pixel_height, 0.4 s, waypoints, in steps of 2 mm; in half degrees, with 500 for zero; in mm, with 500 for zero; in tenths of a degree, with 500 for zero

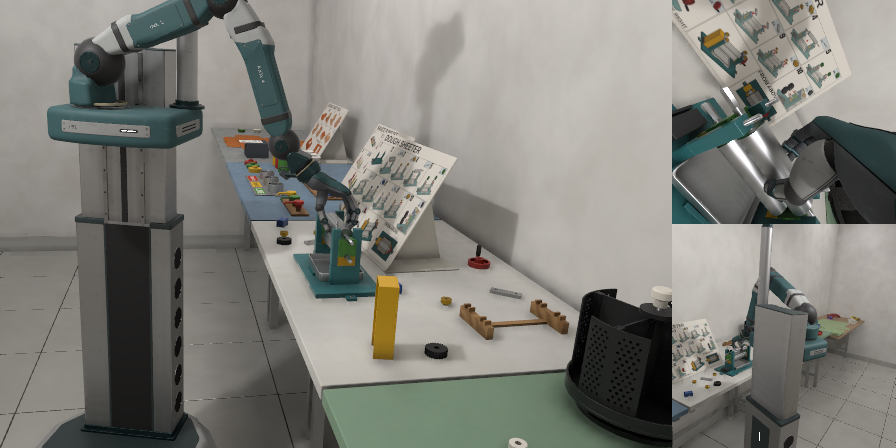R 30 411 1490, 16 95 -28, 96 -9 26, 33, tips 15 22 124, 21 70 125, 5 71 125. Base. Camera 1389, 2 26 96, 100 -6 0

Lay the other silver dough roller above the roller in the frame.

R337226488500500500505t500496500i500503500m500503500
